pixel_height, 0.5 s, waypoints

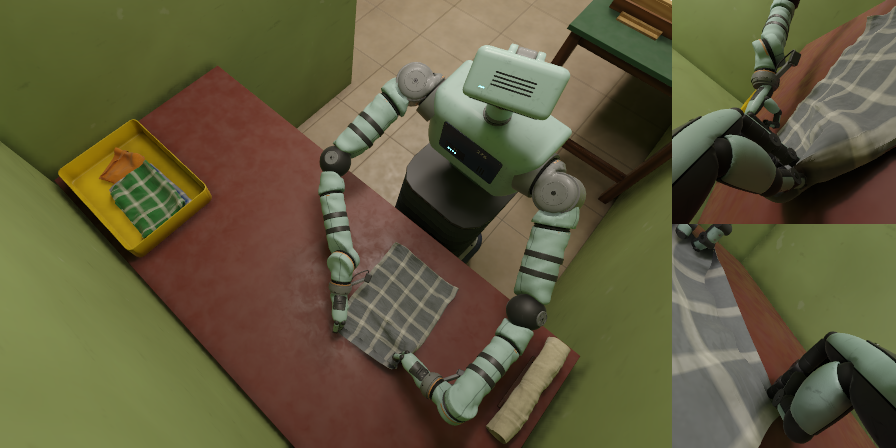R 24 1168 187, -6 91 -41, -13 -41 -90, 0, tips 18 37 68, 15 39 104, 5 37 62. L 191 1139 102, -27 93 26, 68 37 -63, 0, tips 13 -29 106, 20 -41 105, 2 -40 106. Base. Camera 1178, 1 91 40, 100 -1 0

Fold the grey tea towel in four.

R335324008500501499500t500500500i500498499m500500500 L399357038500500500501t502475490i496513494m501507497 B500500500
